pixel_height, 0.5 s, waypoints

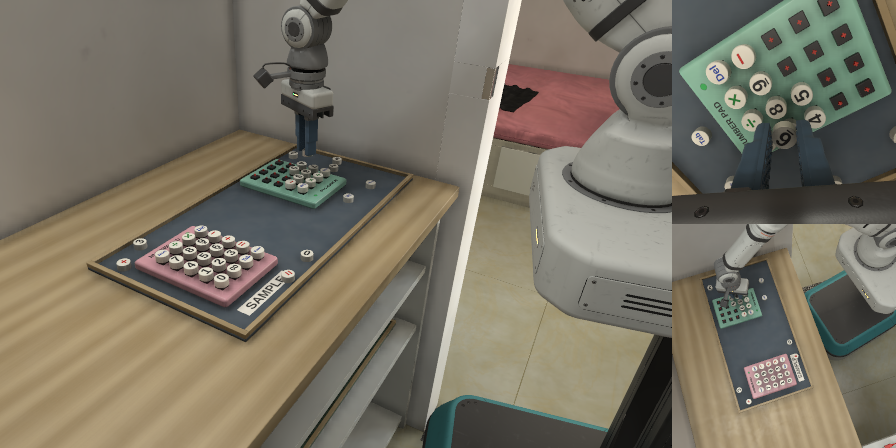R -41 392 953, 1 100 0, -59 1 81, 19. Base. Camera 482, 2 51 86, 100 -4 0

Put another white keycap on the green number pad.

R283152082500541500481
